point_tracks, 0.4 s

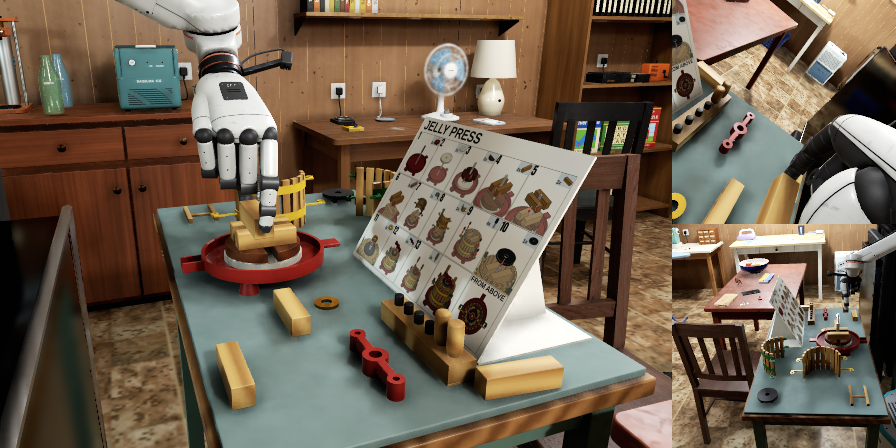R -118 -24 813, 1 95 30, 37 27 -89, 68, tips 21 6 177, 22 125 178, 9 64 89, -15 60 80, -31 60 72. Base. Camera 414, 0 -95 -31
0: (249.4, 123.3, 0.777)
1: (247.1, 199.2, 0.852)
2: (261.4, 214.2, 0.774)
3: (0.021, 0.006, 0.177)
4: (0.022, 0.125, 0.178)
5: (0.009, 0.064, 0.089)
6: (-0.015, 0.060, 0.080)
7: (-0.031, 0.060, 0.072)
base: (0.000, 0.000, 0.000)

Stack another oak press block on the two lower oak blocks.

0: (243.0, 118.1, 0.866)
1: (241.7, 187.7, 0.935)
2: (252.0, 198.5, 0.871)
3: (0.022, 0.021, 0.177)
4: (0.022, 0.110, 0.178)
6: (-0.015, 0.061, 0.080)
